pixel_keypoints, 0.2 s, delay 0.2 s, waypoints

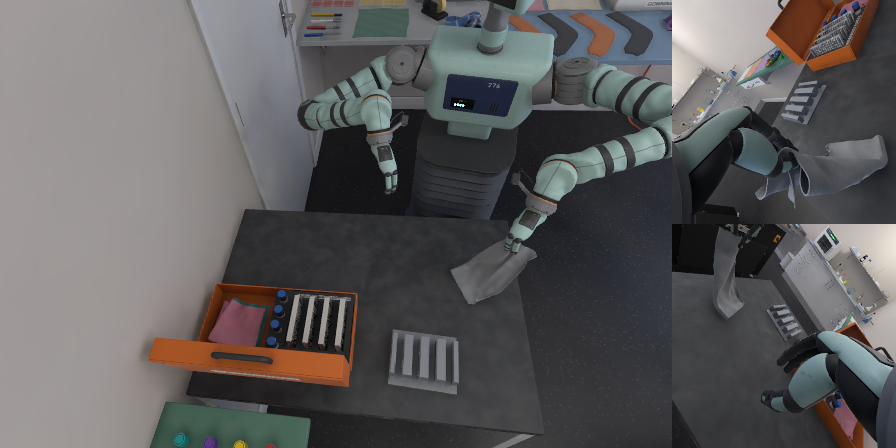R 141 -111 1046, 8 58 81, 16 79 -59, 36, tips 13 15 104, 18 64 105, 3 64 105. L 423 59 942, 1 65 76, 60 -62 51, 0, tips 13 -29 105, 17 -40 105, 3 -36 104. Base. Camera 1010, -8 -59 -80

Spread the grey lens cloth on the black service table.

R552389500548429498552447502t500500500i500500500m500500500 L686474462670517470668526469t502477490i499514493m501506497 B500500500
